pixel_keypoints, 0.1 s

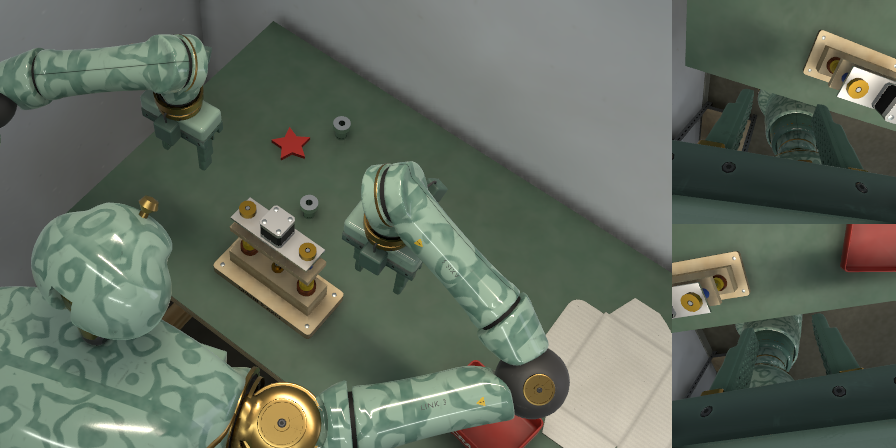R 63 69 1442, -5 50 86, 83 50 -24, 53. L -226 -111 1559, -5 50 87, 85 48 -23, 57. Base. Camera 1578, 4 -50 -86

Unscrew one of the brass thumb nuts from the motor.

R562521503543556506565612499 L367338502383434498363382506 B500500500
